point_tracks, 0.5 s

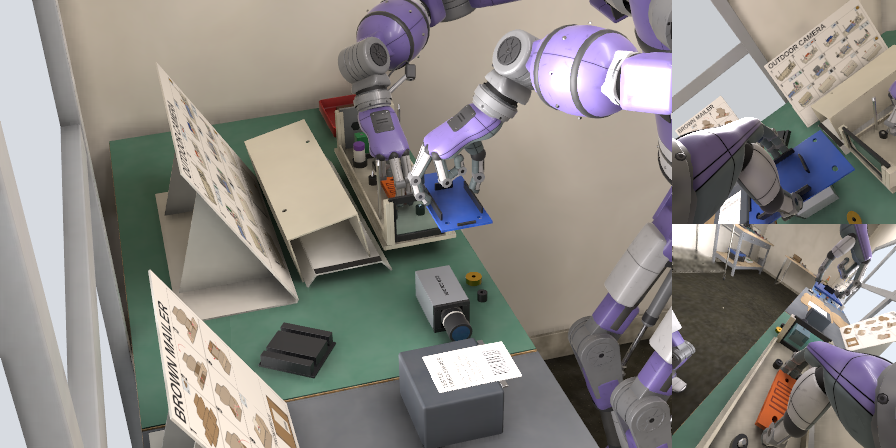R 106 -68 1853, 10 84 53, 23 50 -83, 79, tips 15 0 125, 24 95 126, 6 95 125, -10 43 56. L 168 -51 1563, 6 84 53, 97 -17 16, 59, tips 15 -10 124, 24 -85 126, 7 -85 125, -11 -43 56. Base. Camera 959, -6 -85 -53
0: (390.8, 122.7, 1.789)
1: (388.1, 170.9, 1.894)
2: (403.8, 197.9, 1.811)
3: (0.015, 0.000, 0.125)
4: (0.024, 0.095, 0.126)
5: (0.006, 0.095, 0.125)
6: (-0.010, 0.043, 0.056)
10: (448.8, 114.9, 1.499)
11: (474.9, 183.9, 1.570)
12: (423.2, 192.8, 1.557)
13: (0.015, -0.010, 0.124)
14: (0.024, -0.085, 0.126)
15: (0.007, -0.085, 0.125)
16: (-0.011, -0.043, 0.056)
base: (0.000, 0.000, 0.000)

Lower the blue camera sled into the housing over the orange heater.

0: (390.9, 127.0, 1.793)
1: (389.2, 176.8, 1.893)
2: (402.5, 199.9, 1.822)
3: (0.015, 0.013, 0.125)
4: (0.023, 0.089, 0.127)
5: (0.005, 0.088, 0.125)
10: (448.9, 114.5, 1.499)
11: (470.2, 184.3, 1.568)
12: (428.1, 191.6, 1.558)
13: (0.015, -0.022, 0.123)
14: (0.023, -0.080, 0.125)
15: (0.006, -0.078, 0.124)
